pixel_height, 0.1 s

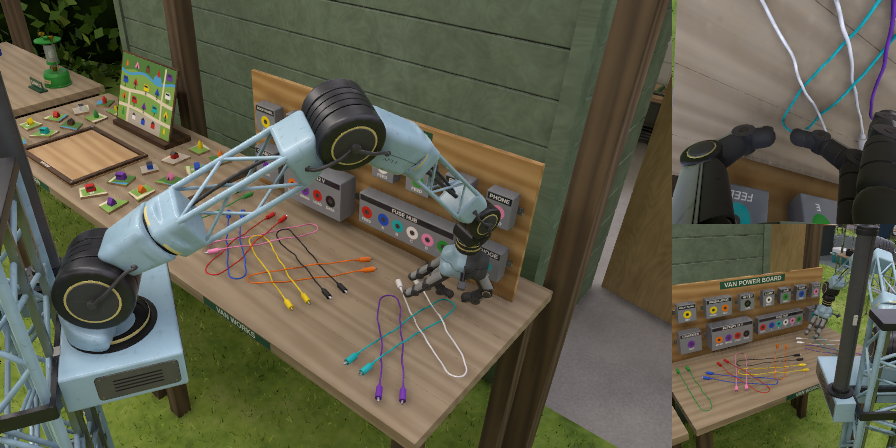R 311 942 1117, 0 99 15, -95 -5 30, 17, tips 0 -23 158, 30 119 162, 0 18 160, -30 119 162. Base. Camera 985, 0 54 84, 100 -1 0

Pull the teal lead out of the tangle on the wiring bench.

R455296044500500500493t500503498i500505496m500493497r500505496 B500500500
